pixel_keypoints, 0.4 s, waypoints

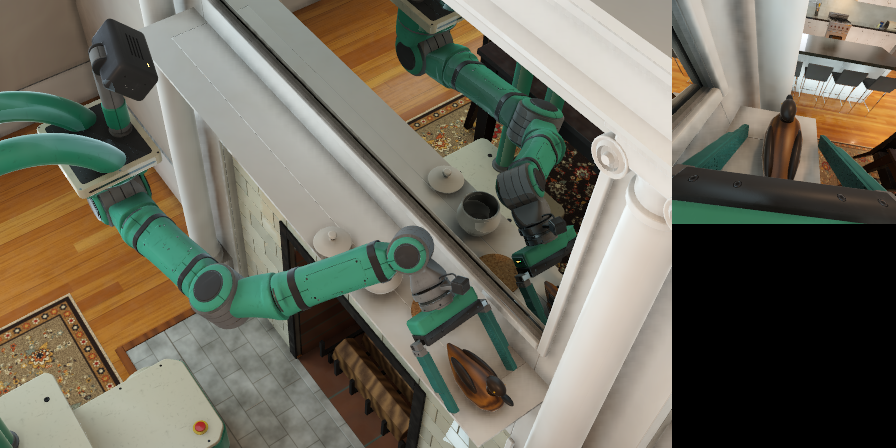R 257 285 1552, 47 88 11, -80 47 -37, 128. Camera 1421, 0 -62 -78

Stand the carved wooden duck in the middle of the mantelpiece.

R612650500665712495621761505
